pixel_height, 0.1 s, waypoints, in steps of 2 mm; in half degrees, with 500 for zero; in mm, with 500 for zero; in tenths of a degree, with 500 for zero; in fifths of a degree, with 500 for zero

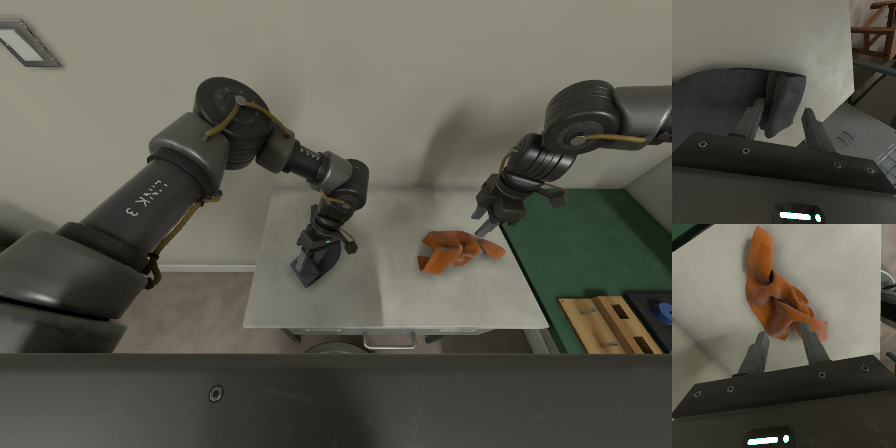R 367 469 330, 0 100 0, -17 0 -98, 44. L -78 584 274, -38 87 -32, -66 -50 -56, 53. Base. Head 0 55. Camera 1421, 0 82 57, 100 0 0

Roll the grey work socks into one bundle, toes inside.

R478223476 L307260424505500494493 B500500500
